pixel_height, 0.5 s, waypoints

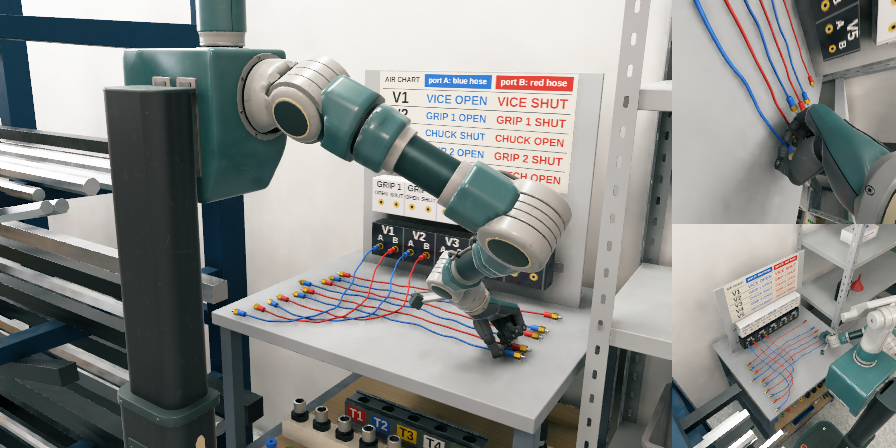R 331 563 1120, 39 88 -27, 56 1 83, 0, tips 17 37 106, 19 56 107, 6 43 74, -10 40 66, -21 39 60. Base. Camera 562, 0 26 97, 100 0 0

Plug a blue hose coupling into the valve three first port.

R505356000499500500500t501510494i502489494m500500497r500500497l500500496 B500500500
